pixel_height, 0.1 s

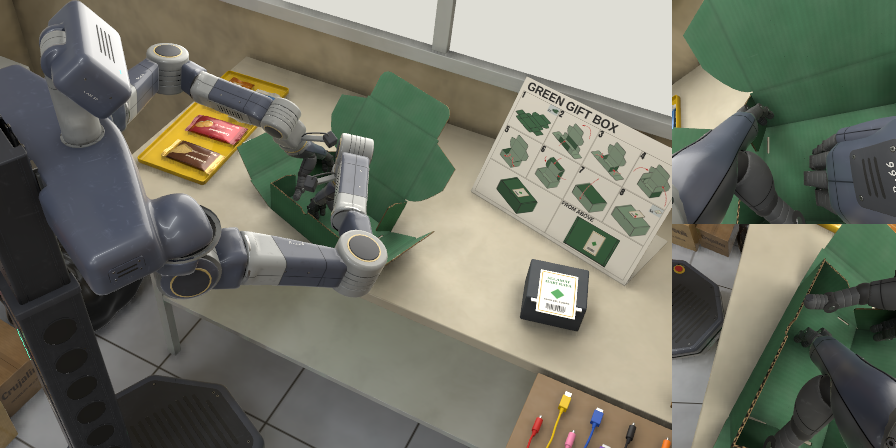R 17 1229 1205, 20 92 -35, -57 39 72, 96, tips 15 -37 105, 22 130 107, 4 133 107, -13 131 104, -30 124 84. L -33 1200 1321, 2 96 -27, -44 -24 -87, 96, tips 15 36 106, 21 -129 107, 3 -129 109, -16 -137 100, -30 -124 85. Base. Camera 1263, 1 71 71, 100 -2 0

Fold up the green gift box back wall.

R335236021498502500500t502507505i500500500m494499502r500500500l500501499 L306197045502516498500t500501500i500500500m496500500r508515510l500498498 B500500500
